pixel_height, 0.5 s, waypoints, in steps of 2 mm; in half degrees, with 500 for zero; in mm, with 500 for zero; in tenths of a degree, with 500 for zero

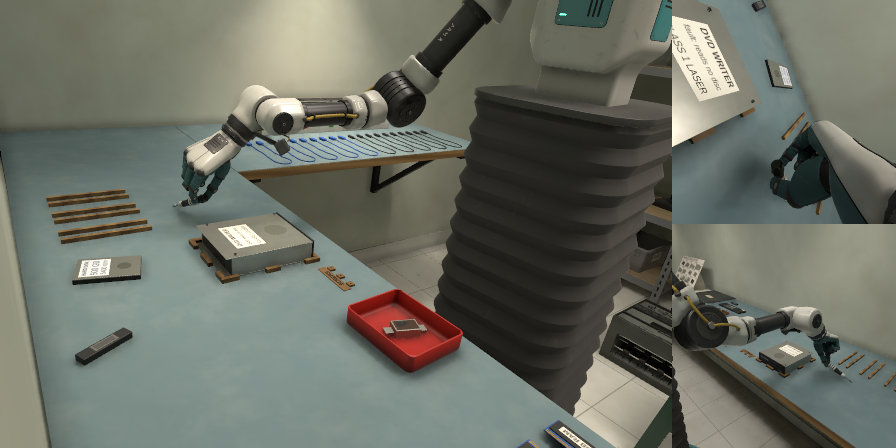R -246 367 935, -30 93 22, -61 0 -79, 7, tips 15 31 125, 15 61 126, 6 44 73, -10 40 64, -21 39 58. Base. Camera 1226, 4 40 92, 100 -9 0

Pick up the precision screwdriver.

R195183441518500523498t500501500i500498500m500500501r500500501l500500500 B500500500
